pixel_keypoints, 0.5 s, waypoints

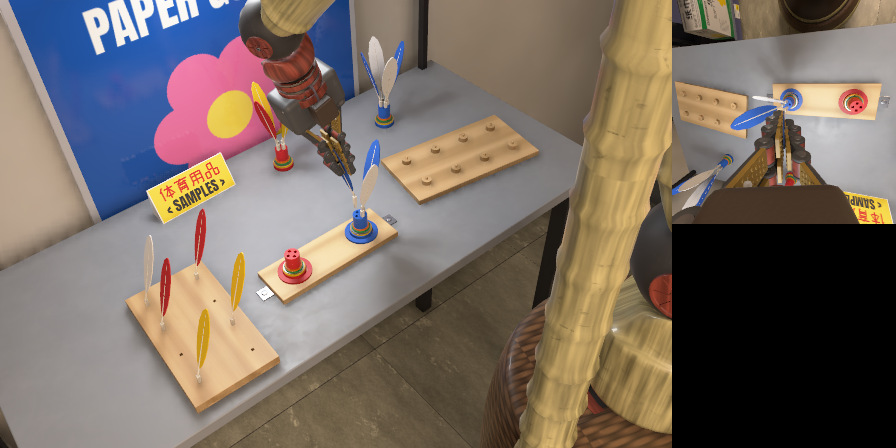R 4 -94 1081, 30 54 78, -74 65 -17, 0. Base. Camera 873, -7 -71 -70

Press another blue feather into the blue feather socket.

R479344510 B500500500
